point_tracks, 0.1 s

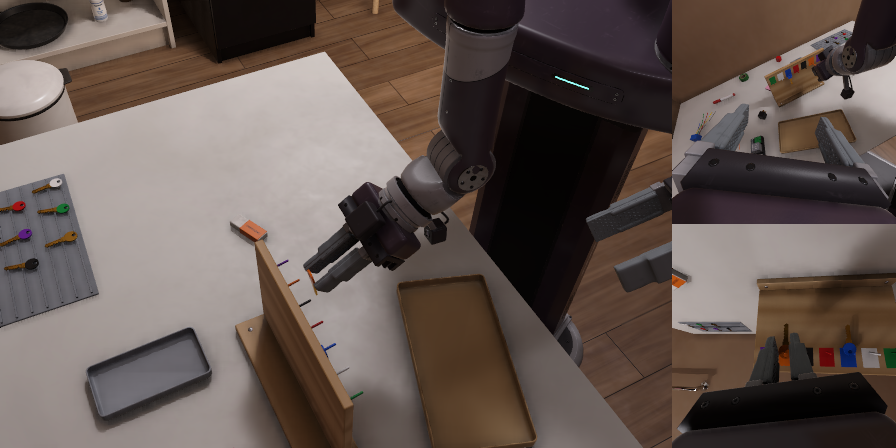R -18 62 894, -73 62 30, 46 77 -45, 19. L 283 25 722, -87 42 26, 5 -44 90, 94. Base. Camera 852, 0 -66 -76
0: (392.9, 213.3, 0.857)
1: (313.9, 260.3, 0.903)
2: (328.0, 285.2, 0.885)
10: (734.8, 197.0, 0.691)
11: (598.9, 223.1, 0.773)
12: (632.6, 276.5, 0.671)
base: (0.000, 0.000, 0.000)

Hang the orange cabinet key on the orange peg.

0: (391.0, 213.4, 0.857)
1: (313.0, 262.1, 0.901)
2: (325.3, 283.9, 0.885)
10: (735.0, 197.0, 0.691)
11: (599.2, 223.2, 0.773)
12: (632.8, 276.4, 0.671)
